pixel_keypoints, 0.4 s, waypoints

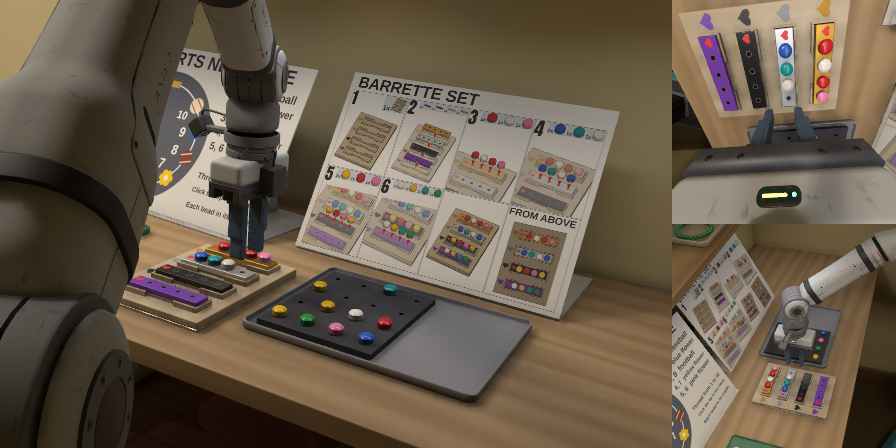R -116 28 1009, -8 95 31, 48 -23 84, 29. Camera 419, 8 -95 -31

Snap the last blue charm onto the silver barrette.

R504436397
